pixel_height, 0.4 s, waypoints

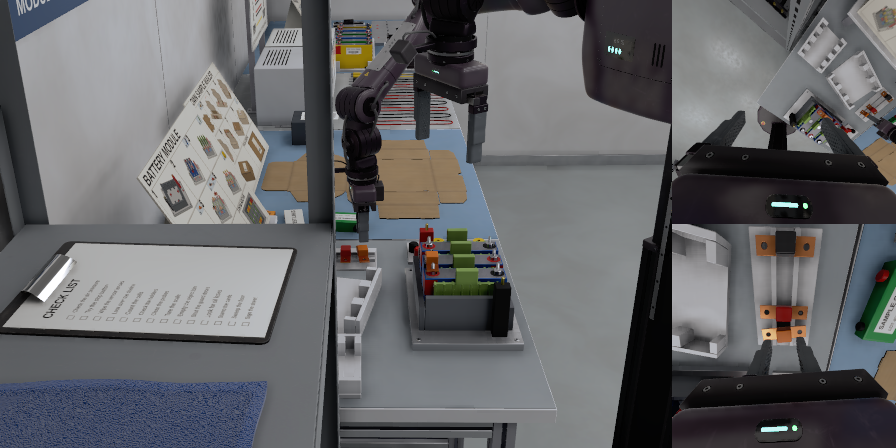R 44 761 1582, 1 100 0, -8 0 100, 35. L 153 391 1108, 0 100 0, -51 0 86, 110. Base. Camera 829, -1 42 91, 100 2 0

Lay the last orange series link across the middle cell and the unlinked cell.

R362247031500500501500 L446141438 B500500500
